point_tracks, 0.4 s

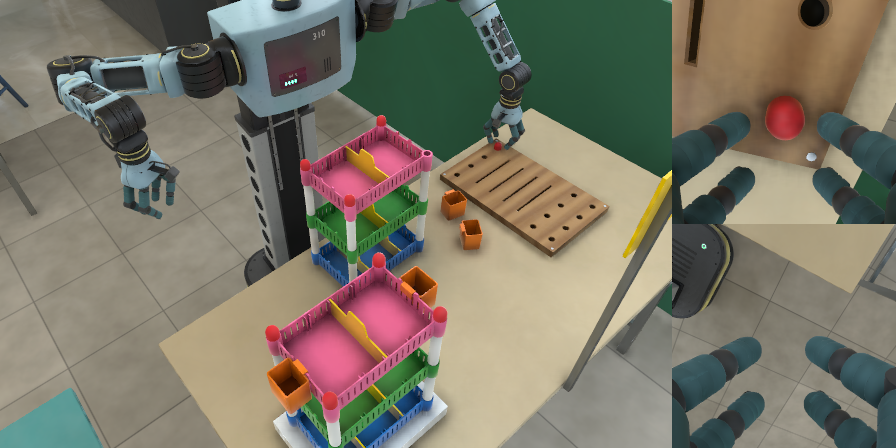R -376 -41 1174, 5 67 74, -40 69 -60, 23, tips 19 -20 131, 19 20 131, -19 20 131, -19 -20 131. L 510 -261 1727, 5 67 74, -80 -41 43, 36, tips 19 26 131, 19 -27 131, -19 -26 131, -19 26 131. Base. Camera 1144, -5 -68 -74
0: (137.1, 160.1, 1.085)
1: (161.2, 196.6, 1.187)
2: (148.8, 210.5, 1.161)
3: (0.019, -0.020, 0.131)
4: (0.019, 0.020, 0.131)
5: (-0.019, 0.020, 0.131)
6: (-0.019, -0.020, 0.131)
10: (507.7, 106.1, 1.639)
11: (492.3, 135.2, 1.739)
12: (509.3, 141.5, 1.715)
13: (0.019, 0.026, 0.131)
14: (0.019, -0.027, 0.131)
15: (-0.019, -0.026, 0.131)
16: (-0.019, 0.026, 0.131)
base: (0.000, 0.000, 0.000)

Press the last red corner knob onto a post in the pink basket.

0: (137.0, 160.1, 1.085)
1: (161.2, 196.6, 1.187)
2: (148.7, 210.6, 1.161)
10: (507.0, 107.3, 1.642)
11: (491.6, 136.2, 1.743)
12: (508.7, 142.5, 1.719)
13: (0.019, 0.026, 0.130)
14: (0.019, -0.026, 0.131)
